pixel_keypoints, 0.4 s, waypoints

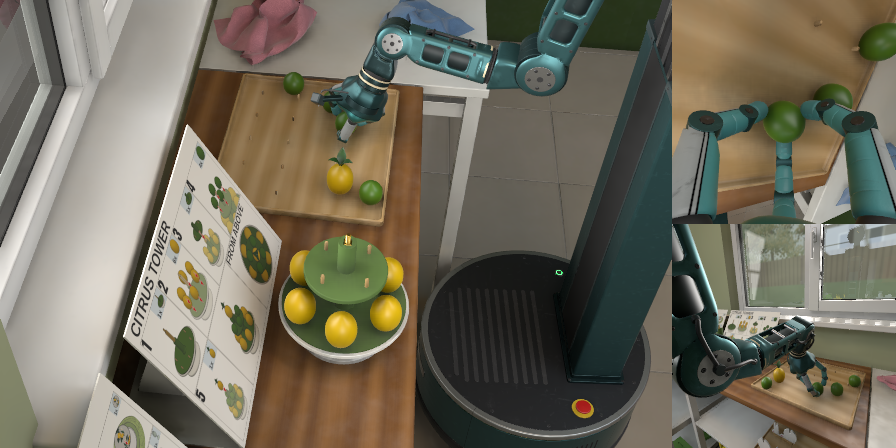R 22 -203 1932, -26 29 92, 33 -87 36, 40, tips 0 -28 153, 24 14 153, -25 14 153. Base. Camera 1320, 4 -68 -74

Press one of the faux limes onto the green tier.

R527303496507353497514326494t500512495i482490491m518490491 B500500500
